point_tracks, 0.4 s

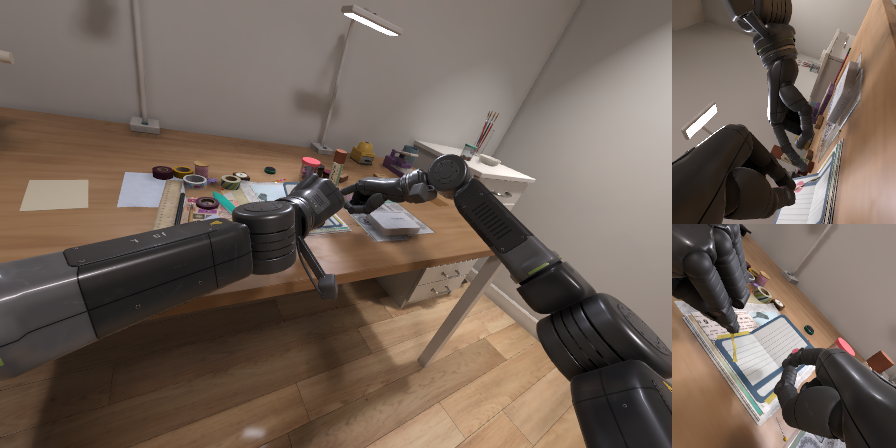R 40 -12 605, -45 70 55, -72 -65 23, 0, tips 33 78 94, 28 109 121, 6 40 64, -10 37 59, -22 38 55. L -37 -22 520, -22 9 97, -74 63 -23, 0, tips 11 -42 125, 17 -52 126, 6 -45 63, -10 -43 56, -22 -42 51. Camera 1044, 27 -84 -48
0: (381.2, 175.9, 0.538)
1: (355.6, 220.4, 0.602)
2: (349.1, 214.8, 0.607)
3: (0.033, 0.078, 0.094)
4: (0.028, 0.109, 0.121)
5: (0.006, 0.040, 0.064)
6: (-0.010, 0.037, 0.059)
7: (-0.022, 0.038, 0.055)
10: (328.0, 201.5, 0.404)
11: (312.2, 215.2, 0.518)
12: (319.9, 208.9, 0.523)
13: (0.011, -0.042, 0.125)
14: (0.017, -0.052, 0.126)
15: (0.006, -0.045, 0.063)
16: (-0.010, -0.043, 0.056)
17: (-0.022, -0.042, 0.051)

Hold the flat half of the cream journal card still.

0: (381.0, 176.1, 0.539)
1: (355.4, 220.6, 0.603)
2: (349.0, 215.0, 0.607)
3: (0.033, 0.078, 0.095)
4: (0.029, 0.109, 0.121)
10: (332.3, 198.1, 0.423)
11: (317.4, 212.9, 0.537)
12: (325.2, 206.9, 0.542)
13: (0.016, -0.057, 0.120)
14: (0.019, -0.036, 0.120)
15: (0.006, -0.044, 0.063)
17: (-0.021, -0.041, 0.052)
